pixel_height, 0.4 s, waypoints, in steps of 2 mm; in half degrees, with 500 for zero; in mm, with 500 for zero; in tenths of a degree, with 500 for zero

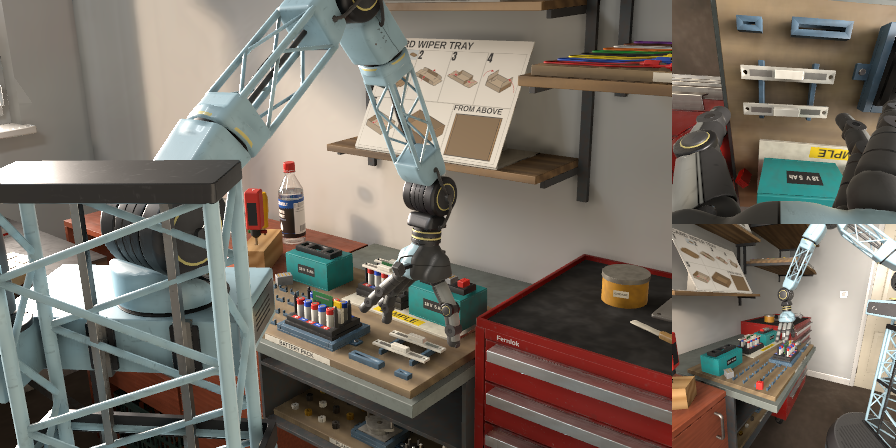R 142 703 1482, -10 99 -10, -73 -1 68, 147, tips 0 -87 176, 30 124 157, 0 84 178, -30 123 159. Base. Camera 1633, -1 31 95, 100 4 0

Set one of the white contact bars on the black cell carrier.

R418334454500501499499t500501500i500500500m500500500r500502498
